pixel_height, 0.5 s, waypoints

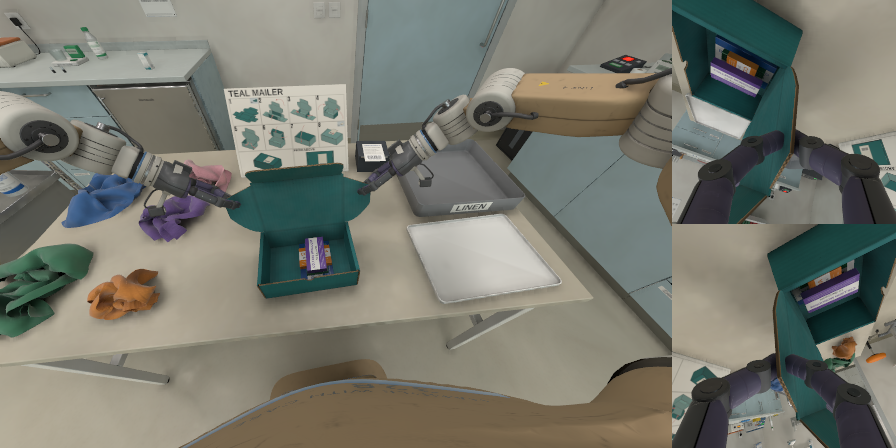R 67 372 422, -71 71 -3, -24 -28 -93, 0, tips 0 -7 145, 0 7 146. L -239 372 373, 68 71 18, -53 30 79, 0, tips 0 8 145, 0 -6 146. Base. Head -10 50. Camera 560, 0 77 64, 100 0 0

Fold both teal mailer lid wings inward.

R361195188478551508500t500515492i500477488 L236209188483450485501t500486493i500522488 B500500500 E502500
